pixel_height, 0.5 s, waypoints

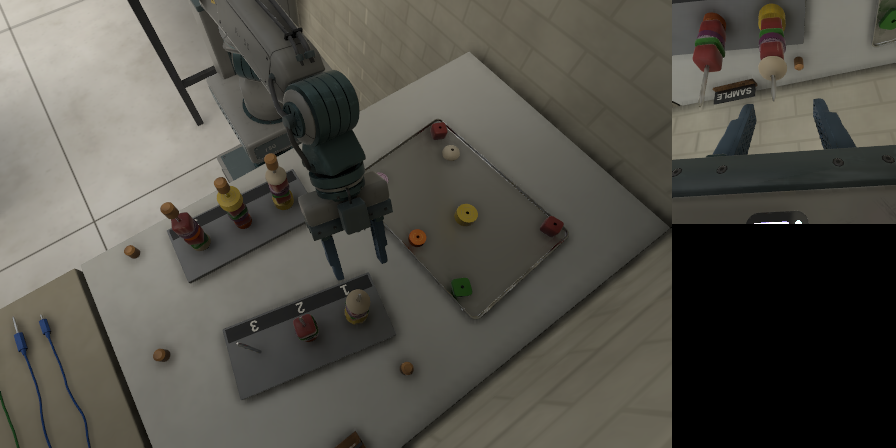R 28 504 160, 22 80 -56, 93 1 37, 57. Base. Camera 712, -1 92 40, 100 1 0

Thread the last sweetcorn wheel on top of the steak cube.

R432215132500500500500 B500500500
